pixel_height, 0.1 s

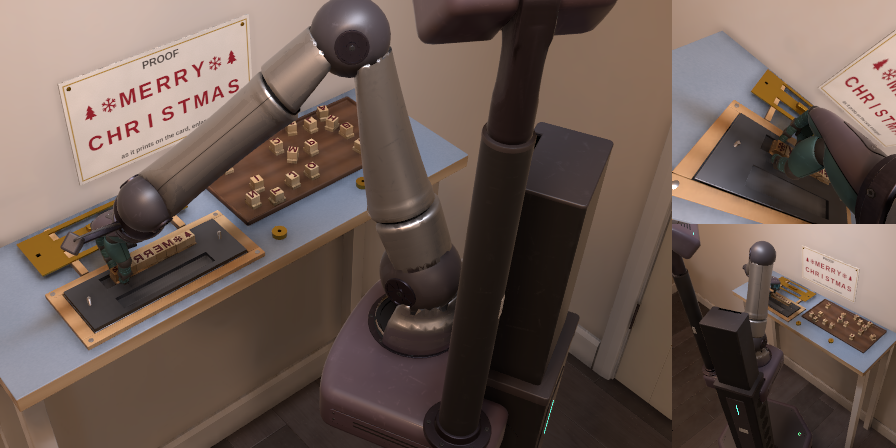R -319 983 1001, 0 100 2, -61 -1 79, 13, tips 17 28 124, 17 66 126, 7 46 63, -10 43 56, -22 42 51. Base. Camera 1013, 1 66 75, 100 -2 0

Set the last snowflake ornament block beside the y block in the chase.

R117267033500500500501t500500500i499501499m500500501r500500501l500500500 B500500500
